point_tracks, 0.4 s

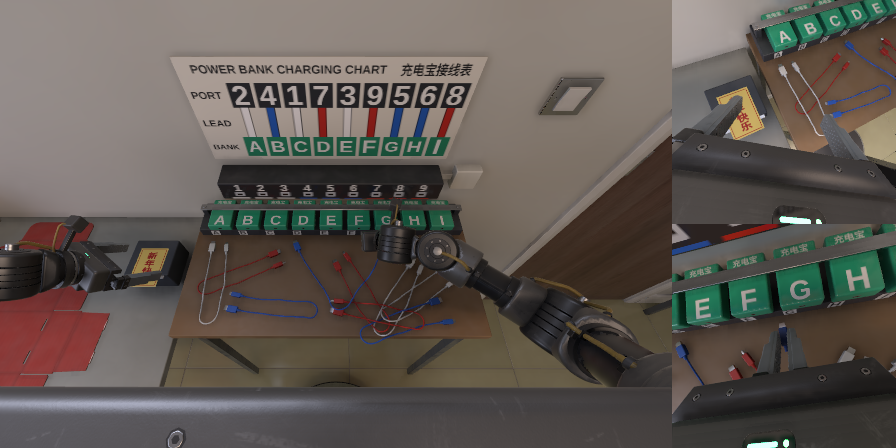R 114 38 815, -3 -1 100, 100 -4 3, 11. L -440 83 670, 36 2 93, 82 48 -32, 110. Base. Head 0 56. Camera 770, 0 -56 -83
0: (386.3, 240.0, 0.695)
1: (371.7, 237.2, 0.815)
2: (383.0, 236.7, 0.816)
10: (73.8, 266.4, 0.558)
11: (155.1, 276.0, 0.649)
12: (119.6, 245.6, 0.691)
base: (0.000, 0.000, 0.000)
head: (0.002, 0.978)

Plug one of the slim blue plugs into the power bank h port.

0: (424.0, 242.4, 0.702)
1: (406.9, 238.9, 0.822)
2: (414.4, 238.9, 0.822)
